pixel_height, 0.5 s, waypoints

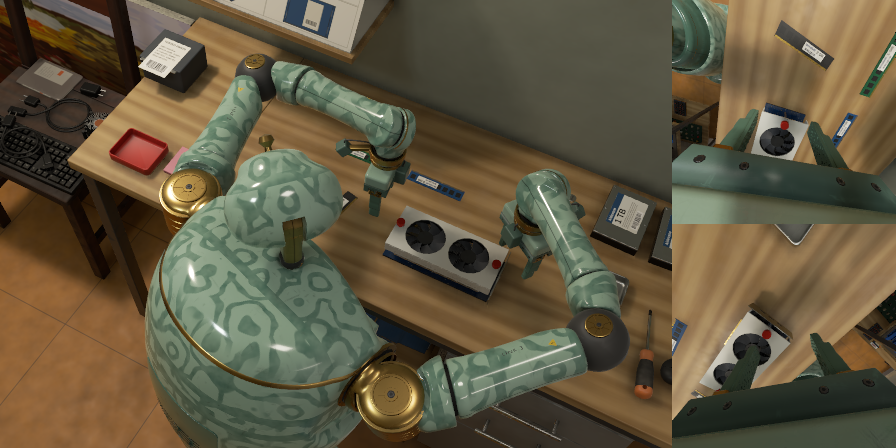R 380 1271 779, 0 100 0, 42 0 -91, 71. L 123 1269 917, -1 100 -1, 39 1 92, 70. Base. Camera 1419, 2 83 56, 100 -2 0

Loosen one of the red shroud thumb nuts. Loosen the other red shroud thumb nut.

R500252111501551500456 L402211107500532499457 B500500500
